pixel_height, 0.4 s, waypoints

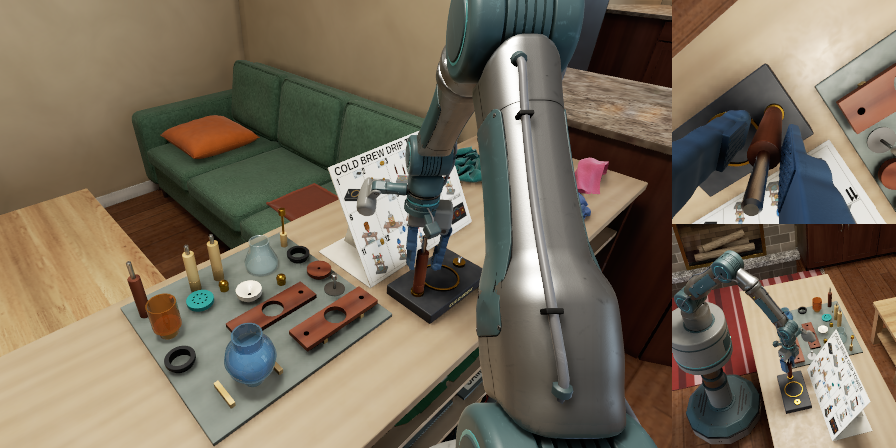R 169 593 732, 0 100 0, -98 0 18, 34. Base. Camera 713, 0 56 83, 100 0 0

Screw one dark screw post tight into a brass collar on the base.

R417264121500390501500 B500500500
